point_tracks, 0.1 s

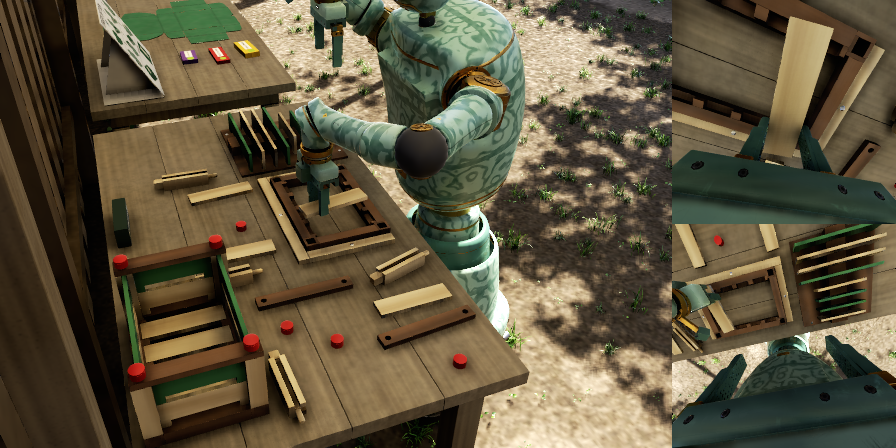R -18 -397 1474, 0 81 59, -34 -55 76, 110. L -39 -44 1429, 1 81 58, 47 51 -72, 41. Base. Camera 869, 0 -81 -59
0: (326.6, -1.4, 1.404)
1: (336.7, 61.4, 1.425)
2: (318.0, 41.9, 1.524)
10: (316.1, 156.8, 1.359)
11: (323.7, 210.3, 1.407)
12: (311.5, 197.0, 1.451)
base: (0.000, 0.000, 0.000)

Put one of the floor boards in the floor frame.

0: (326.6, -1.4, 1.404)
1: (336.7, 61.4, 1.425)
2: (318.0, 42.0, 1.524)
10: (312.7, 153.3, 1.391)
11: (315.4, 201.6, 1.453)
12: (312.1, 197.0, 1.468)
